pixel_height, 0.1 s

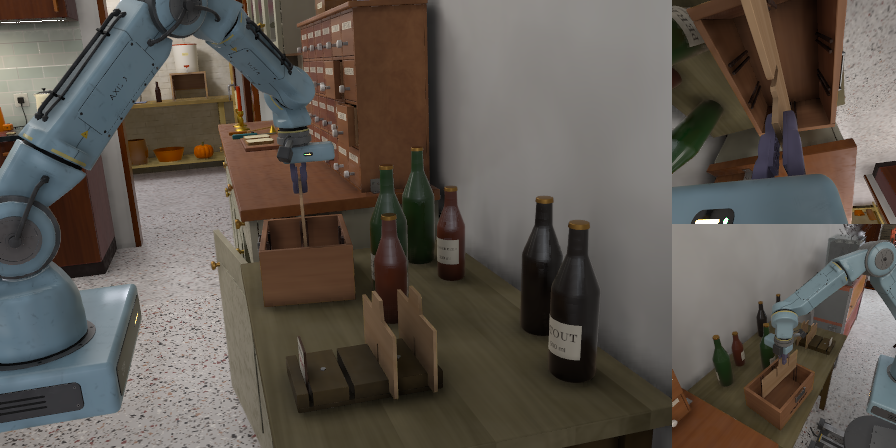R -92 253 1197, 2 100 1, -100 2 -8, 5. Base. Camera 467, -2 27 96, 100 6 0

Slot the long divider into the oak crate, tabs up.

R300207170498500502495 B500500500
